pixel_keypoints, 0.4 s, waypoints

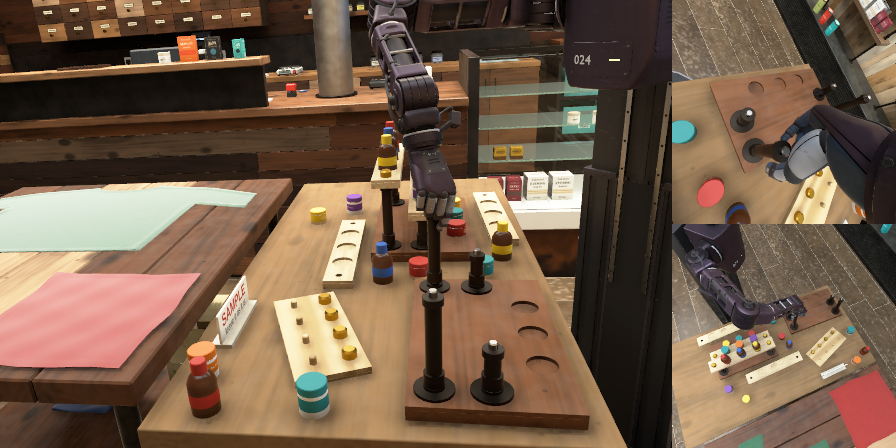R 166 -12 933, -3 80 60, 33 58 -75, 21, tips 13 16 104, 12 62 105, 5 37 62, -9 35 54, -18 34 48. Base. Camera 477, -7 -94 -34

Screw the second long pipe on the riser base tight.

R619391521584481492610496510t500500500i500499500m500500500r500500501l500500501 B500500500
